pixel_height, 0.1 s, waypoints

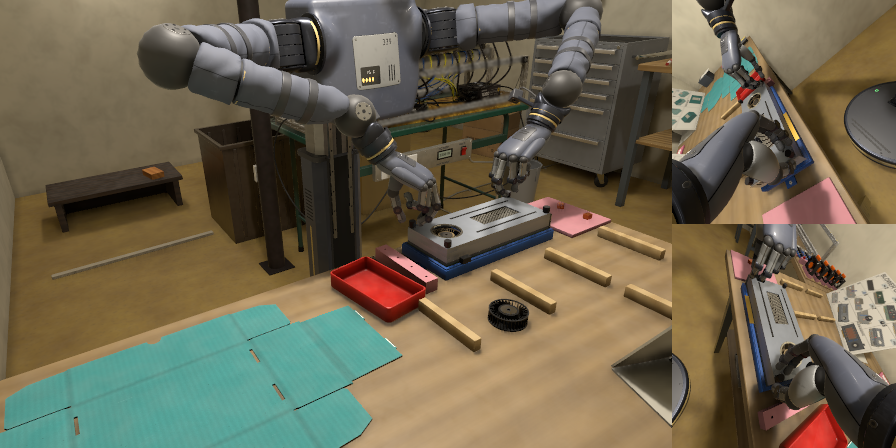R 127 390 847, -1 100 1, 98 1 -17, 20, tips 15 29 124, 23 64 126, 6 64 125, -10 40 66, -22 39 60. L 350 389 973, 1 100 1, 88 -1 47, 20, tips 15 -29 124, 24 -64 125, 6 -64 125, -10 -40 66, -21 -39 60. Base. Camera 468, -2 43 90, 100 4 0

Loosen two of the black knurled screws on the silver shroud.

R411216079499586499499t500500500i500500500m500500500r500500499l500499499 L507187079500585500501t500500500i500500500m500500500r500500500l500500500
